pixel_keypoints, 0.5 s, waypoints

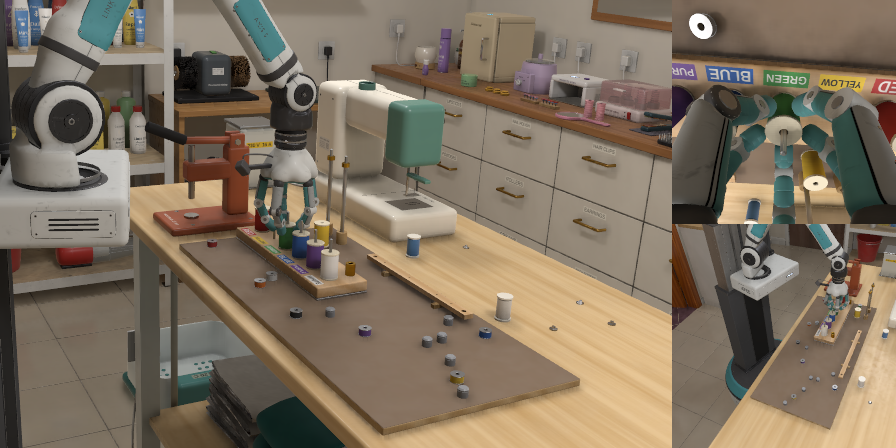R -92 1 1708, -6 95 29, 35 -26 90, 34, tips 0 -24 147, 24 -8 147, 14 20 146, -15 21 147, -24 -7 147. Camera 1410, 5 -95 -31

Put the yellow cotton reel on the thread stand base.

R451357510445455508457443514t500494500i505499499m503504500r497505499l495498499
